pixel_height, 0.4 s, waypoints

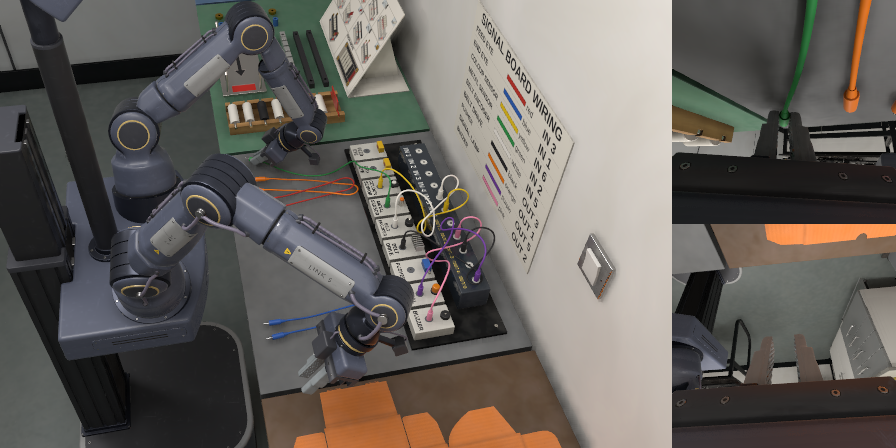R -16 1078 637, -55 82 -12, 21 0 -98, 22. L -175 1305 1442, -66 72 23, -33 0 -94, 11. Base. Camera 1328, 2 73 68, 100 -3 0

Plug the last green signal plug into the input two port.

R307379250 L295133115492495459489 B500500500
